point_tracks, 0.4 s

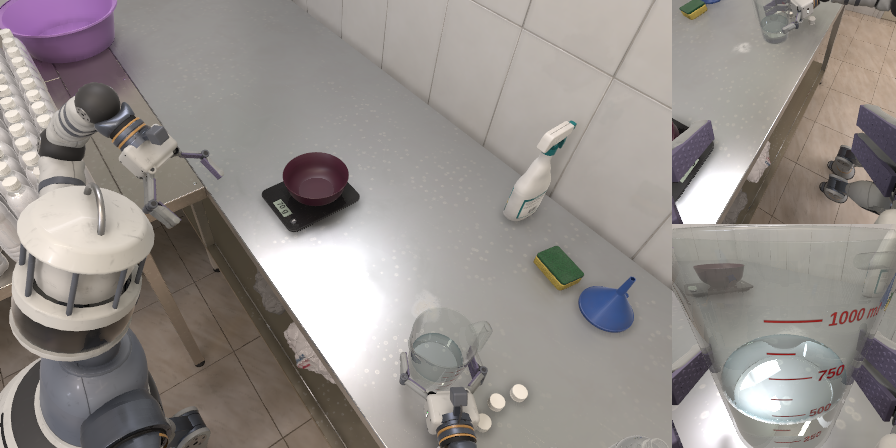R 197 252 908, -5 -68 74, 100 -3 4, 120. L -251 -44 855, 66 69 30, -48 69 -54, 120. Camera 921, 1 -64 -77
0: (449.9, 412.2, 0.819)
1: (400.2, 353.6, 0.905)
2: (471.4, 350.8, 0.910)
10: (147.8, 150.8, 0.819)
11: (173.3, 225.4, 0.817)
12: (221.9, 174.7, 0.893)

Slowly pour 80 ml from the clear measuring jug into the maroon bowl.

0: (448.3, 406.1, 0.828)
1: (399.4, 348.6, 0.914)
2: (469.9, 346.1, 0.919)
10: (147.8, 150.7, 0.819)
11: (173.3, 225.3, 0.817)
12: (221.9, 174.7, 0.893)
